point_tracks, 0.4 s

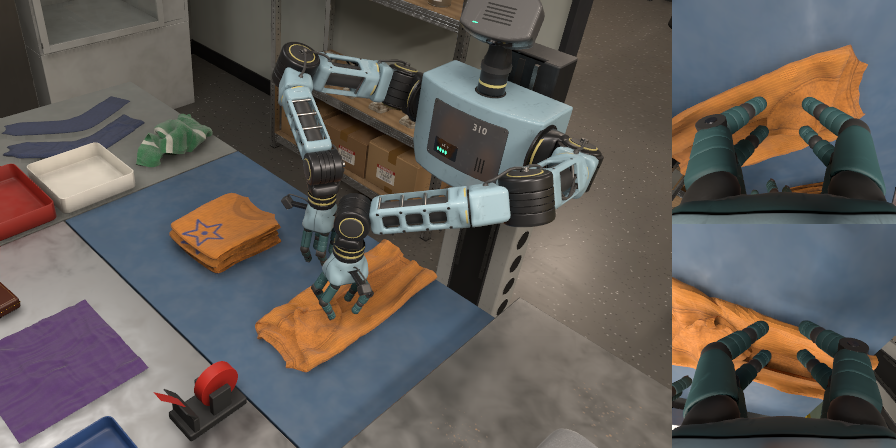R -35 62 1417, -4 80 60, 35 -55 76, 30, tips 19 -23 131, 19 23 132, -19 23 131, -19 -23 131. L 9 162 1290, -10 79 60, -91 16 -37, 36, tips 19 26 131, 19 -26 131, -19 -26 131, -19 26 131. Base. Camera 994, 7 -80 -60
0: (320.8, 206.9, 1.345)
1: (315.1, 257.8, 1.398)
2: (323.6, 244.6, 1.436)
3: (0.019, -0.023, 0.131)
4: (0.019, 0.023, 0.132)
5: (-0.019, 0.023, 0.131)
6: (-0.019, -0.023, 0.131)
10: (346.2, 258.4, 1.218)
11: (326.6, 306.5, 1.279)
12: (351.9, 300.7, 1.300)
13: (0.019, 0.026, 0.131)
14: (0.019, -0.026, 0.131)
15: (-0.019, -0.026, 0.131)
16: (-0.019, 0.026, 0.131)
base: (0.000, 0.000, 0.000)

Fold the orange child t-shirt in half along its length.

0: (298.3, 227.7, 1.284)
1: (288.3, 279.4, 1.337)
2: (305.3, 266.5, 1.374)
3: (0.019, -0.025, 0.131)
4: (0.019, 0.025, 0.132)
5: (-0.019, 0.026, 0.131)
6: (-0.019, -0.026, 0.131)
10: (340.0, 266.8, 1.196)
11: (323.8, 318.4, 1.253)
12: (346.1, 306.8, 1.283)
13: (0.019, 0.025, 0.131)
14: (0.019, -0.027, 0.131)
15: (-0.019, -0.027, 0.131)
